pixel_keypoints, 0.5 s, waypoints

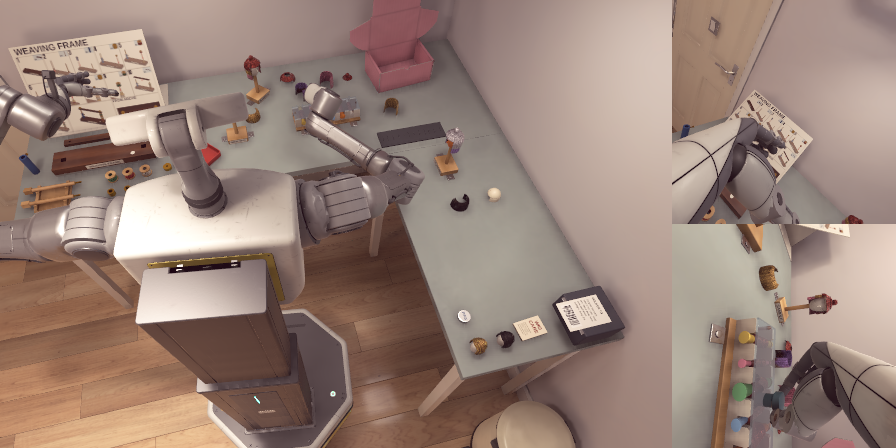R -38 -427 1543, 41 -11 91, -80 -52 29, 11, tips 15 32 134, 17 69 135, 7 48 67, -11 46 60. L -607 -357 1123, 56 -37 74, 82 39 -42, 104, tips 9 10 133, 25 -112 135, 6 -113 135, -11 -113 131. Base. Camera 1954, -1 -53 -85

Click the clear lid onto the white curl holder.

R473299480493312481483304483t499493500i499508500m500500504r500499504 L214301501 B500500500
